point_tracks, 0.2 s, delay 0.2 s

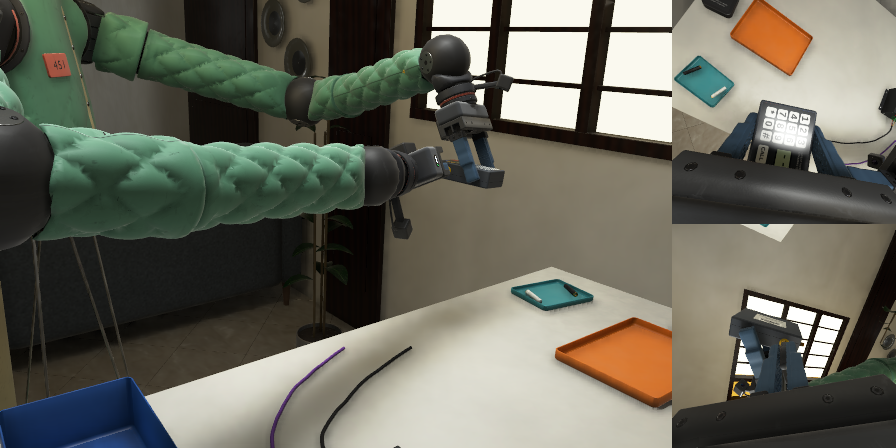R 171 -88 1029, 60 -10 79, -75 28 60, 8. L 248 -86 1053, 28 95 -10, -61 9 -79, 65. Camera 1283, 2 -96 -29
0: (399.8, 172.6, 0.934)
1: (444.5, 167.5, 1.020)
2: (430.2, 173.1, 1.037)
10: (458.9, 107.0, 1.065)
11: (469.3, 173.5, 1.020)
12: (490.2, 172.0, 1.086)

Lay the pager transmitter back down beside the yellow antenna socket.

0: (399.7, 172.6, 0.934)
1: (439.2, 164.8, 1.026)
2: (435.6, 176.2, 1.032)
10: (459.1, 106.3, 1.065)
11: (470.9, 172.7, 1.024)
12: (489.2, 171.5, 1.083)
